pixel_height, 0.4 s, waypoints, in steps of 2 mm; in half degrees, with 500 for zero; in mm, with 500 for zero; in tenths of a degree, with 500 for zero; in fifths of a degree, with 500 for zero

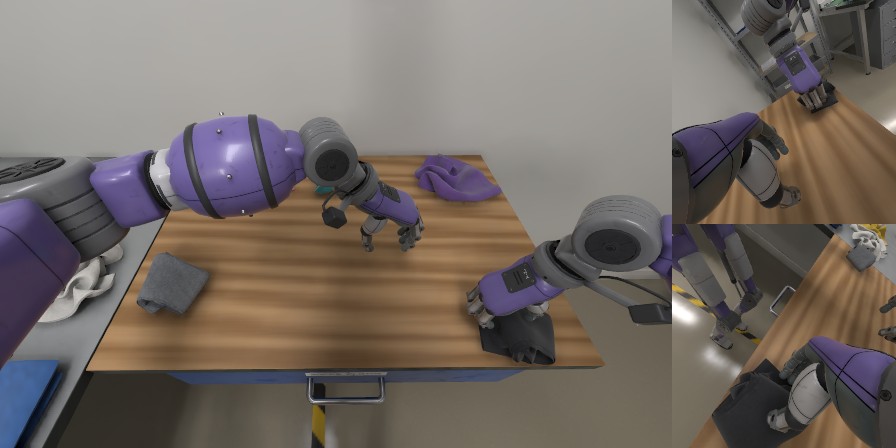R 296 455 173, 41 91 0, -91 41 3, 47, tips 15 16 125, 21 78 125, 4 77 125, -12 78 122. L 94 395 283, 1 100 0, -99 1 -10, 48, tips 15 -15 124, 21 -79 126, 4 -79 125, -13 -79 122. Base. Head 0 50. Camera 1302, 0 77 64, 100 0 0

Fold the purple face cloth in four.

R515301448502515524500t500500500i500500500m500500500r500499500 L387244454500500500499t500500500i500500500m500500500r500500500 B500500500 E500499
